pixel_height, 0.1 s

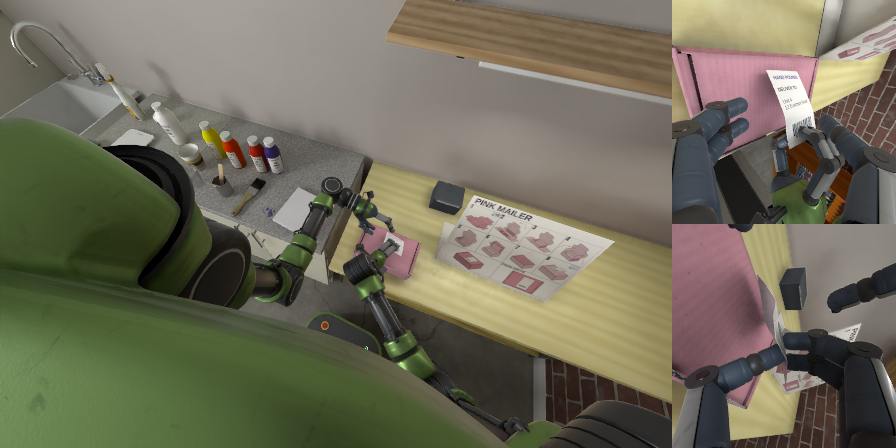R 209 783 316, 70 33 63, 22 -94 25, 0, tips 0 -6 128, 12 7 130, -12 6 130. L 166 764 378, 60 74 -29, 67 -67 -31, 72, tips 0 45 145, 12 -44 146, -12 -44 147. Base. Camera 916, 0 89 46, 100 0 0

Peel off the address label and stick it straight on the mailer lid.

R391247120489499506500t500504497i500496498m500497498 L393230152500500500499t500500500i500500500m500500500 B500500500
